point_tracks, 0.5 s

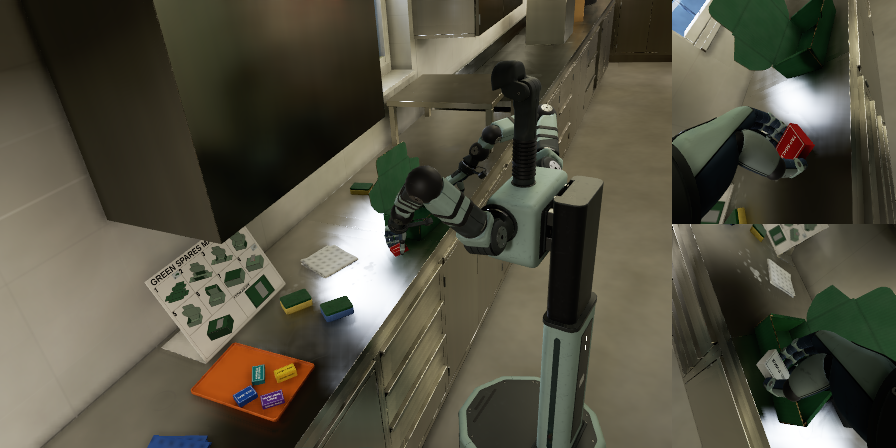R 438 -91 1998, 14 87 48, -99 9 12, 26, tips 13 20 104, 17 59 105, 3 59 105, -10 57 102. L 207 77 1765, 13 87 47, 27 42 -86, 37, tips 13 -14 105, 17 -65 105, 3 -64 106, -11 -64 102. Base. Camera 1975, -14 -87 -48
0: (451.6, 169.2, 1.940)
1: (458.8, 198.1, 1.995)
2: (446.4, 199.2, 2.001)
3: (0.013, 0.020, 0.104)
4: (0.017, 0.059, 0.105)
5: (0.003, 0.059, 0.105)
6: (-0.010, 0.057, 0.102)
10: (394.9, 214.4, 1.709)
11: (401.2, 250.6, 1.740)
12: (394.7, 242.5, 1.790)
13: (0.013, -0.014, 0.105)
14: (0.017, -0.065, 0.105)
15: (0.003, -0.064, 0.106)
16: (-0.011, -0.064, 0.102)
base: (0.000, 0.000, 0.000)

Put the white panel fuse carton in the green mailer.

0: (451.4, 169.2, 1.940)
1: (456.6, 198.3, 1.996)
2: (448.2, 199.1, 2.000)
3: (0.013, 0.031, 0.102)
4: (0.017, 0.053, 0.104)
5: (0.003, 0.056, 0.104)
6: (-0.010, 0.054, 0.102)
10: (394.7, 214.5, 1.709)
11: (400.1, 249.5, 1.747)
12: (395.3, 243.6, 1.783)
13: (0.013, -0.027, 0.103)
14: (0.017, -0.060, 0.105)
15: (0.003, -0.057, 0.105)
16: (-0.011, -0.061, 0.102)
base: (-0.002, -0.112, -0.026)
